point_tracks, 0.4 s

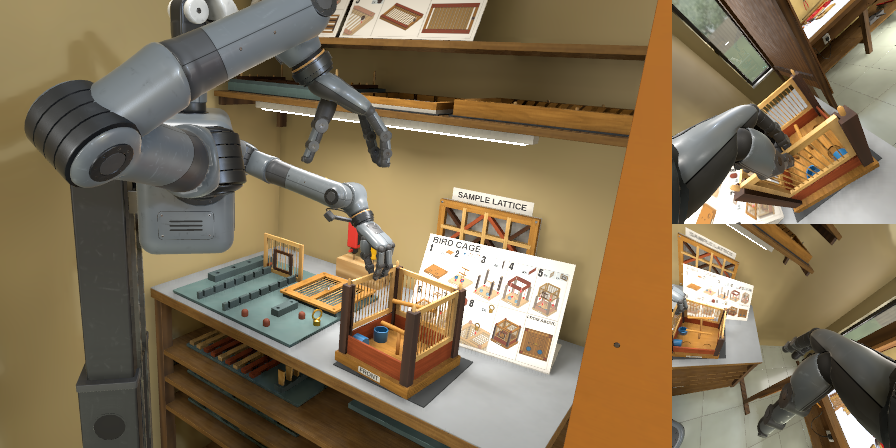R 13 -111 881, -6 96 29, 98 -1 22, 96, tips 17 -13 122, 29 106 123, 6 107 125, -18 107 121. L 103 132 1438, 0 97 24, -72 -17 67, 1, tips 17 -38 123, 24 -55 124, 6 -55 125, -13 -36 61. Camera 1588, 6 -96 -29
0: (347.7, 79.1, 0.847)
1: (308.0, 154.5, 0.869)
2: (377.2, 155.8, 0.894)
3: (0.017, -0.013, 0.122)
4: (0.029, 0.106, 0.123)
5: (0.006, 0.107, 0.125)
6: (-0.018, 0.107, 0.121)
10: (374.7, 228.8, 1.409)
11: (370.8, 271.6, 1.445)
12: (376.8, 273.4, 1.431)
13: (0.017, -0.038, 0.123)
14: (0.024, -0.055, 0.124)
15: (0.006, -0.055, 0.125)
16: (-0.013, -0.036, 0.061)

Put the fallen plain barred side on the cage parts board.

0: (347.4, 79.0, 0.847)
1: (307.7, 154.4, 0.869)
2: (377.0, 155.7, 0.894)
4: (0.029, 0.106, 0.124)
10: (376.0, 210.7, 1.395)
11: (372.0, 254.4, 1.431)
12: (377.9, 256.0, 1.417)
13: (0.023, -0.069, 0.108)
14: (0.023, -0.039, 0.117)
15: (0.006, -0.039, 0.116)
